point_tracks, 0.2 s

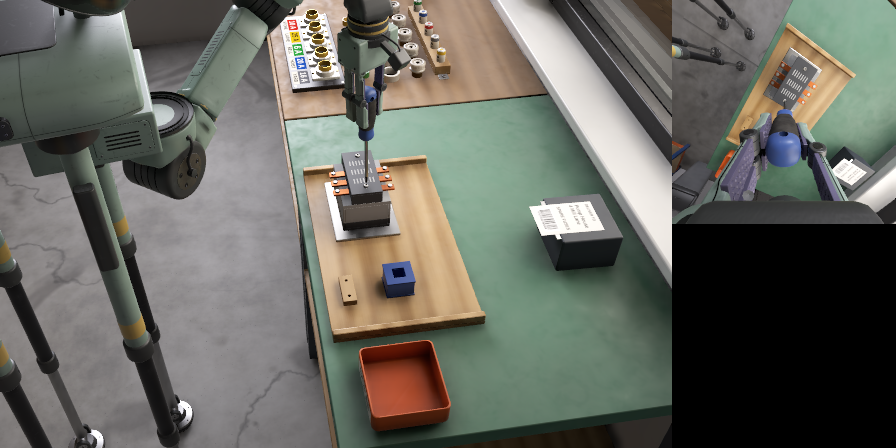R 52 -193 1261, 2 72 69, 76 -46 46, 31. Base. Camera 1012, -1 -72 -69
0: (366.7, 44.0, 1.177)
1: (354.6, 113.6, 1.249)
2: (377.2, 101.8, 1.272)
base: (0.000, 0.000, 0.000)

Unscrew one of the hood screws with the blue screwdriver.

0: (365.3, 43.7, 1.178)
1: (352.4, 108.7, 1.259)
2: (376.9, 106.1, 1.263)
